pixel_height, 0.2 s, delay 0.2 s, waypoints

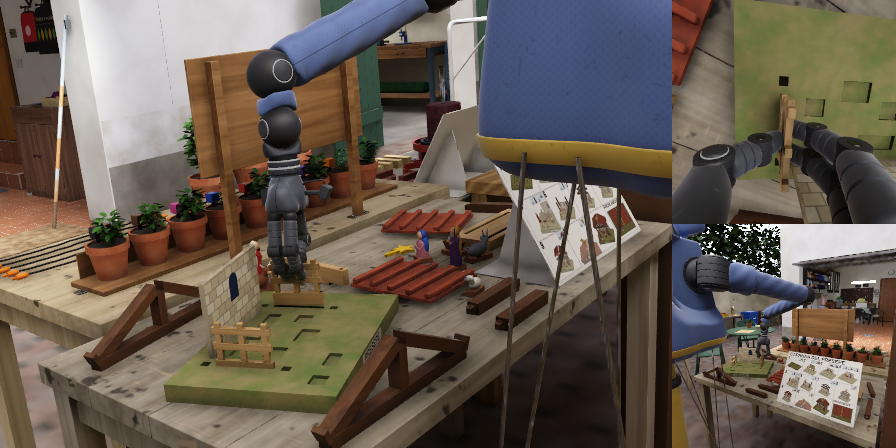R -117 449 1347, 1 99 -10, -30 -10 -95, 0, tips 0 -11 176, 15 11 177, -15 10 178. Base. Camera 554, -2 26 96, 100 9 0

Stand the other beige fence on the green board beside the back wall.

R293270100501500501501t500517491i500487494m500486494 B500500500
